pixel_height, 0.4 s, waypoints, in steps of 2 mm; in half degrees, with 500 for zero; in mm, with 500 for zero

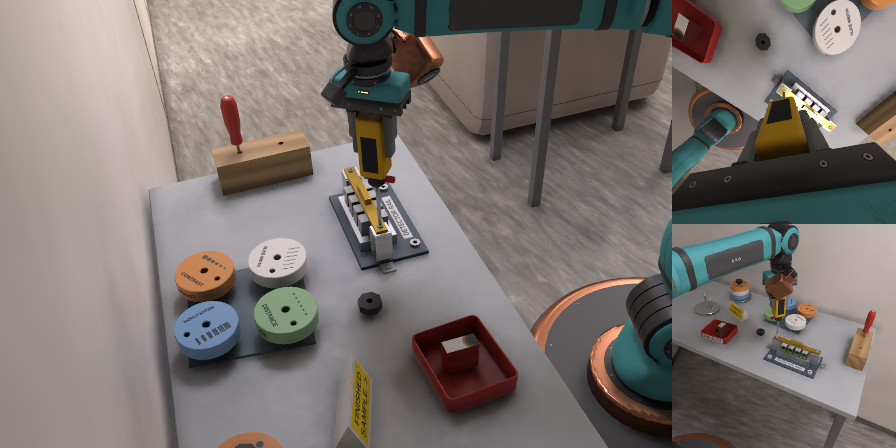R 6 597 911, 1 100 0, -92 1 40, 42. Camera 1672, -6 63 77, 100 9 0

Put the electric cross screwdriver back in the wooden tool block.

R350104561501518501490
